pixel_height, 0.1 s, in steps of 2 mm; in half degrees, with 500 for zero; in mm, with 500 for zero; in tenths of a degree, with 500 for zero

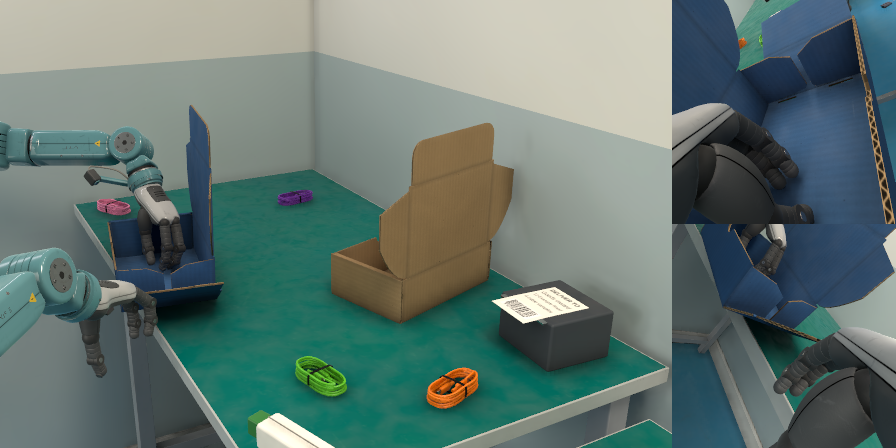R -299 541 956, 10 97 21, 42 -23 88, 69, tips 18 -1 125, 21 77 125, 4 88 125. L -324 555 1291, -6 98 -17, -77 7 64, 26, tips 15 -26 124, 21 -67 126, 5 -67 125. Base. Camera 1374, 0 35 94, 100 0 0

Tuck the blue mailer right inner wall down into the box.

R133336419507497497484t497511500i500496500m500488500 L157266403499500500506t495506501i500500500 B500500500
